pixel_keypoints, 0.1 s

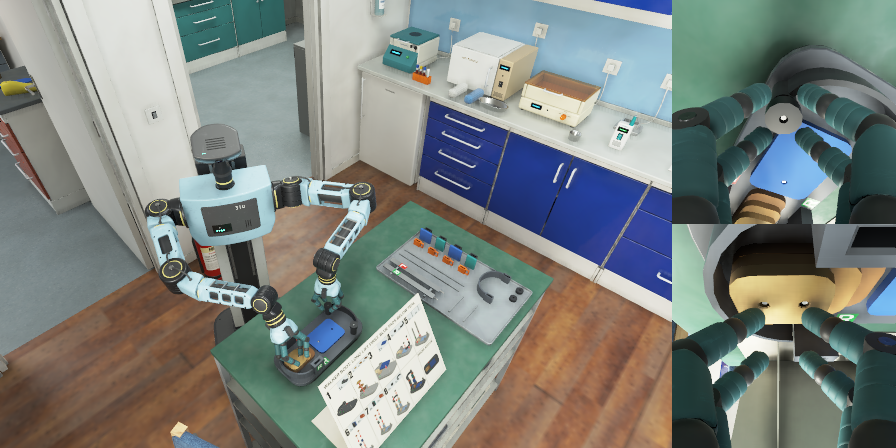R -119 418 1380, 44 86 25, 67 -50 55, 24, tips 18 -20 131, 19 20 131, -19 20 131, -19 -20 131. L -28 279 1531, 1 74 67, 97 17 -20, 17, tips 19 17 131, 19 -16 131, -19 -17 131, -19 17 131. Base. Camera 1314, -1 -74 -67

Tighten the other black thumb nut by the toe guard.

R444653502456706500468690504t501499501i500501501m500500500r500500500 L490584499494616505488620495t500495500i500504500m500504500r500496500 B500500500
